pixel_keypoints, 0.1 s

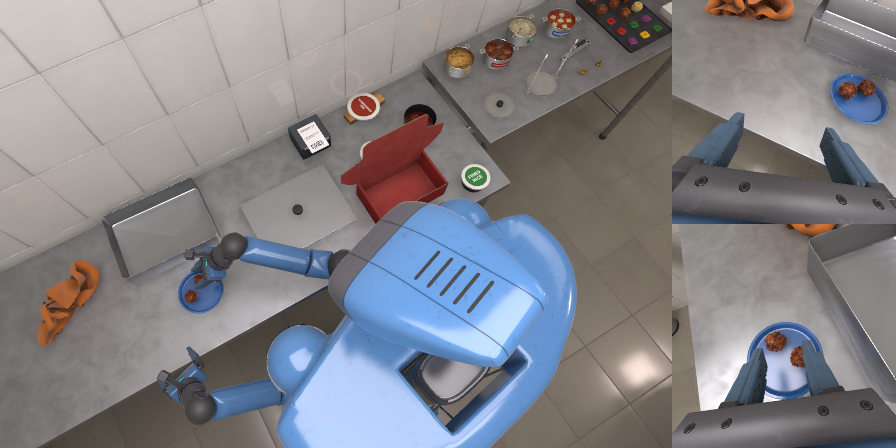R -425 165 1438, -63 46 63, -29 -88 37, 45. L -458 407 1346, -53 -24 81, 70 -67 26, 94. Base. Camera 1496, -2 -39 -92

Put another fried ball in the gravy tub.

R371568504356608502351580502 L353741500 B500500500
